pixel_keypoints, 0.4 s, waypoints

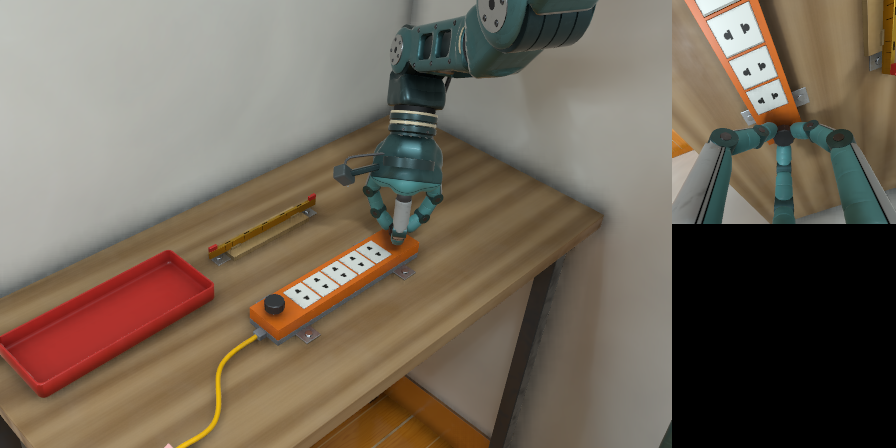R 86 3 1129, -5 72 69, 12 -69 72, 18, tips 0 -18 152, 15 9 152, -14 8 151. Base. Camera 733, 5 -79 -61

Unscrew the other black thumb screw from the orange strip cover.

R579399503567508506555495491t500515492i481489488m516490490 B500500500
